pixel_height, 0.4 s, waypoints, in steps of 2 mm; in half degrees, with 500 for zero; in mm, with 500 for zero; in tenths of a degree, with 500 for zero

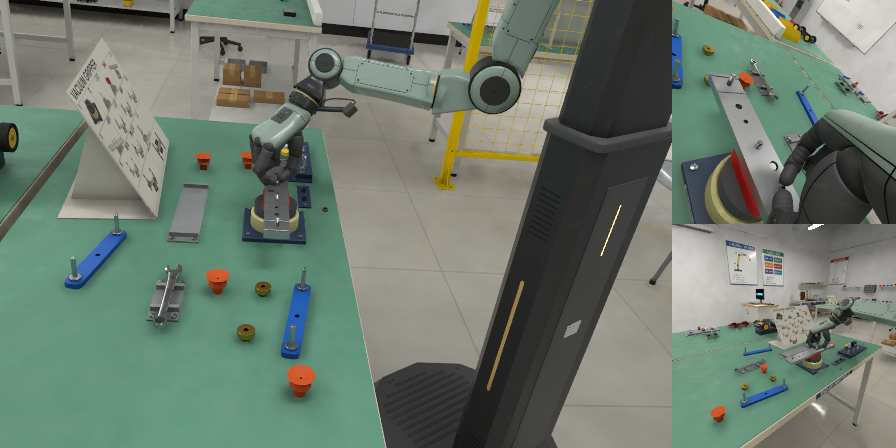R -68 544 1134, -3 100 -4, -73 -5 -68, 0, tips 23 42 130, 25 68 132, 8 54 76, -14 51 68. Base. Camera 1432, 6 48 87, 99 -11 0

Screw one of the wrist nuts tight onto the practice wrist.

R274183443500552500501t504525484i505476483m500500500r500501500 B500500500
